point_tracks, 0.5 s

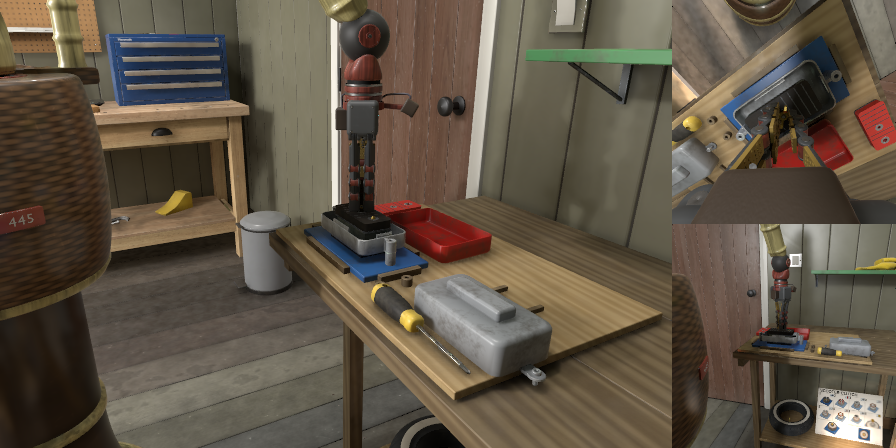R 47 -45 886, 0 94 35, 8 -35 93, 12. Base. Camera 377, 0 -94 -34
0: (362.0, 132.3, 0.845)
1: (360.6, 200.9, 0.871)
2: (361.2, 195.6, 0.901)
base: (0.000, 0.000, 0.000)

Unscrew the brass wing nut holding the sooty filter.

0: (362.0, 132.3, 0.845)
1: (360.3, 203.3, 0.858)
2: (361.5, 193.3, 0.915)
